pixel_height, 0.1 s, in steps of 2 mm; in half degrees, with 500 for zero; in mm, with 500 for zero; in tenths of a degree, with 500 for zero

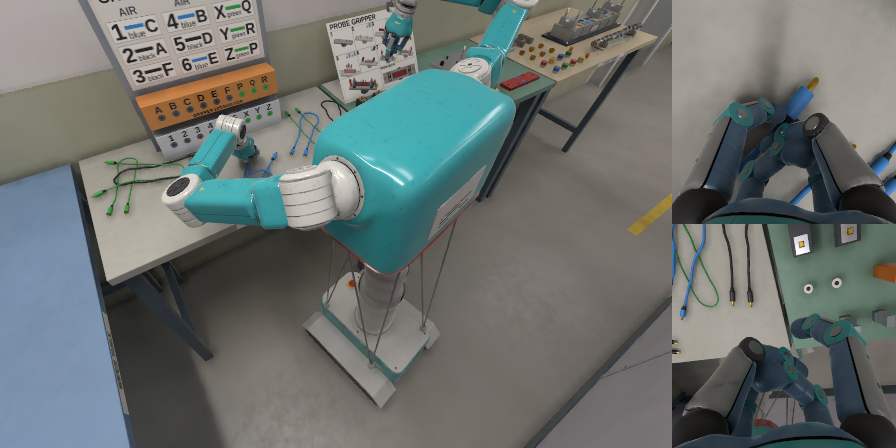R 184 484 1106, -19 98 8, 89 20 -42, 0, tips 0 15 99, 17 0 123, 0 -15 77, -17 0 123. L -297 738 891, -3 87 50, -7 -50 86, 0, tips 0 -15 99, 7 0 121, 0 15 77, -10 0 121. Base. Camera 1597, 1 78 62, 100 -1 0

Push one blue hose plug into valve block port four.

R389054556t500509486i499500499m500498502r501500499 L245147446506500501500t500491486i488500493m500502502r511499494 B500500500
